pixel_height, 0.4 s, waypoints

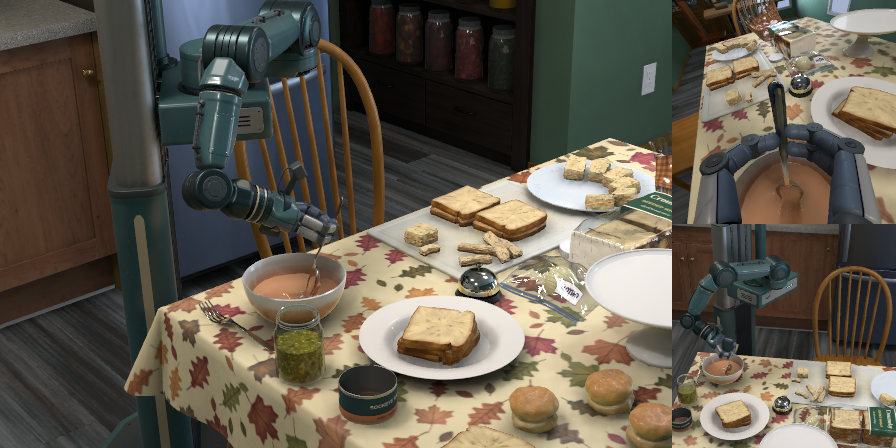R -31 765 1670, 85 44 30, 29 9 -95, 4, tips 0 -11 109, 10 8 109, -10 8 109. Camera 918, -1 41 91, 100 3 0

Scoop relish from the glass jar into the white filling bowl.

R337212176500500499496t500503498i500497498m500498499
